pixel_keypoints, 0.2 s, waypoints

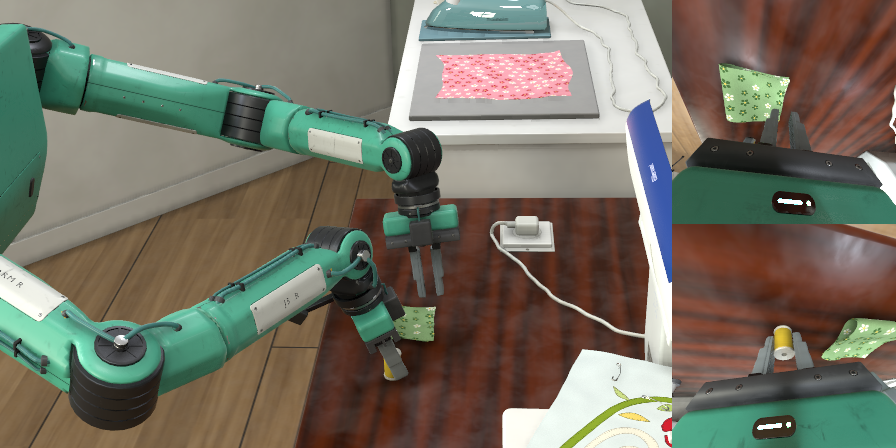R 85 200 1611, 40 77 49, -22 -44 87, 26. L 145 97 1716, 16 97 21, 98 -13 -13, 16. Camera 949, -7 -88 -46

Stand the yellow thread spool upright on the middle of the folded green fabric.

R526614500561717502555695498 L578473495613579497567592494
